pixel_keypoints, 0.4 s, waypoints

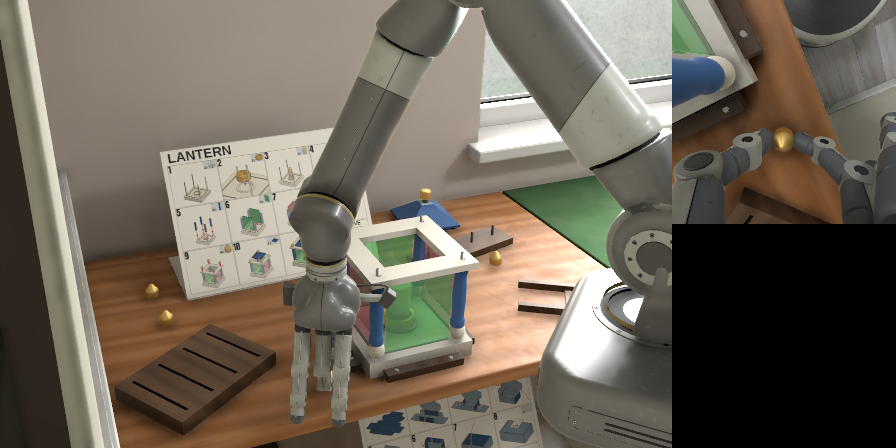R -12 230 1258, 1 90 44, -13 43 -89, 19, tips 0 -23 175, 30 108 170, 0 19 177, -30 105 172. Base. Camera 793, -1 -90 -44

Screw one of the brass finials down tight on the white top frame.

R492551473494649469491661479t500509497i500500499m500489496r500503498 B500500500
